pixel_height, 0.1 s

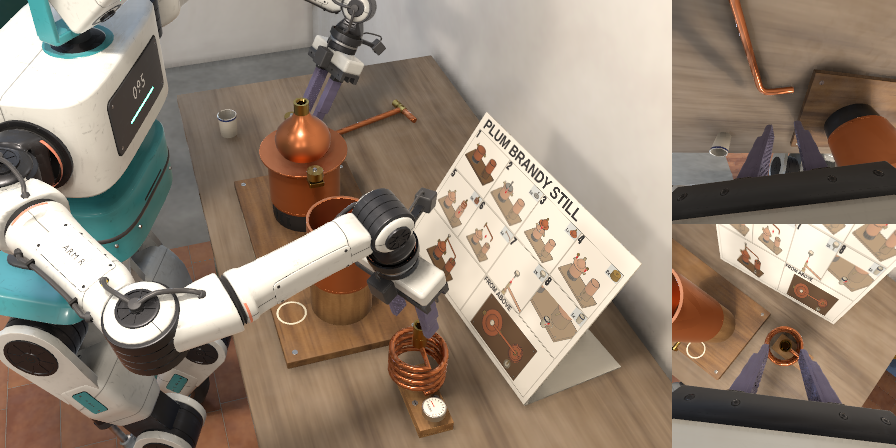R 108 868 745, 22 95 23, 71 1 -70, 52. L -67 949 1374, -42 87 -26, 53 0 -85, 35. Base. Camera 1053, -1 67 74, 100 1 0

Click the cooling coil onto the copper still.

R415318177499499500500 L308118104 B500500500
